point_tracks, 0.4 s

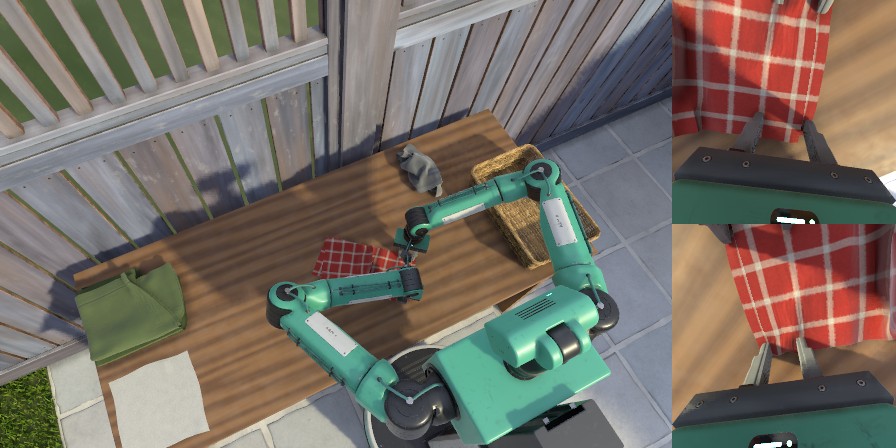R 244 108 1625, -4 56 83, -97 -23 10, 34. L 216 232 1566, 2 31 95, 97 23 -9, 54. Base. Camera 2326, 1 -43 -90
0: (412.0, 235.6, 1.526)
1: (413.5, 256.2, 1.622)
2: (398.1, 252.6, 1.628)
10: (404.2, 286.3, 1.452)
11: (410.8, 295.6, 1.562)
12: (388.9, 290.1, 1.569)
base: (0.000, 0.000, 0.000)

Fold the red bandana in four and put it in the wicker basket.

0: (413.1, 236.3, 1.528)
1: (413.4, 256.6, 1.625)
2: (400.3, 253.5, 1.630)
10: (406.1, 287.1, 1.453)
11: (410.6, 295.6, 1.565)
12: (393.0, 291.3, 1.571)
